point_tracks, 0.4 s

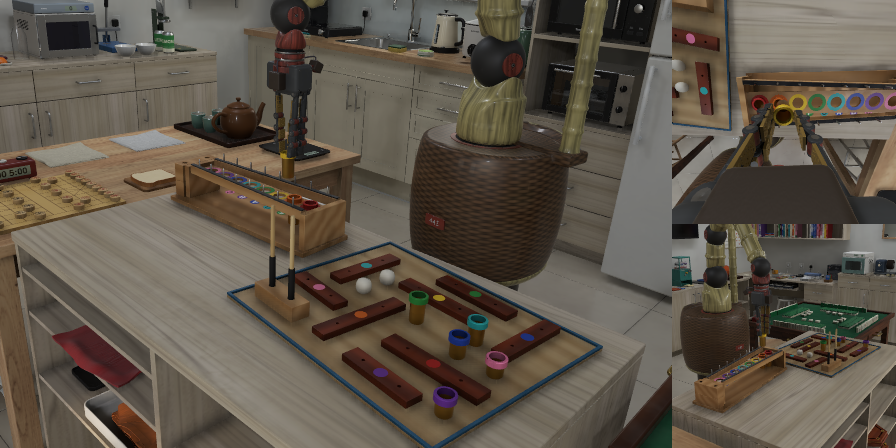R -106 -174 1428, -5 92 38, -76 -28 59, 33. Base. Camera 607, 5 -92 -38
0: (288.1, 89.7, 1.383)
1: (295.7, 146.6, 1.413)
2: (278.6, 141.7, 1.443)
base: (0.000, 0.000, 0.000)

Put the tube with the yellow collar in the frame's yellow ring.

0: (278.5, 103.6, 1.427)
1: (280.6, 156.8, 1.467)
2: (274.4, 154.8, 1.479)
